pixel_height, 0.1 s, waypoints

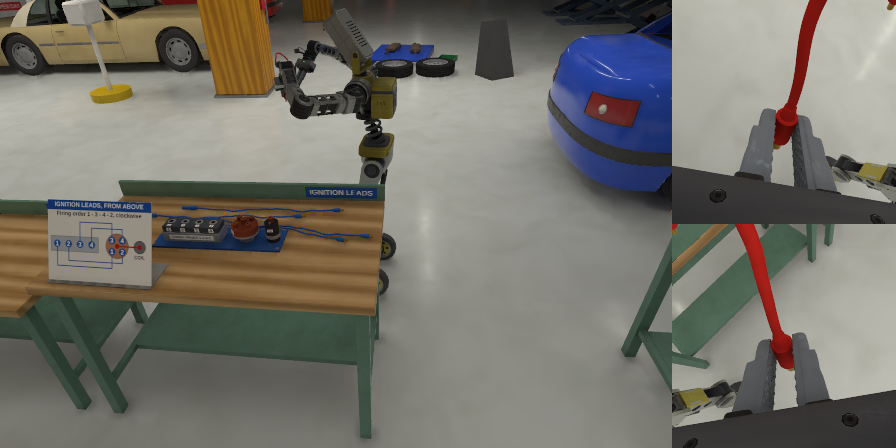R -243 640 2396, -46 74 -49, -73 0 69, 16. L -293 641 2184, -19 75 64, 96 -1 29, 16. Base. Camera 1013, -3 55 83, 100 6 0

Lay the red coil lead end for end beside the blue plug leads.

R297081372501500500485 L284093372499500500485 B527501520
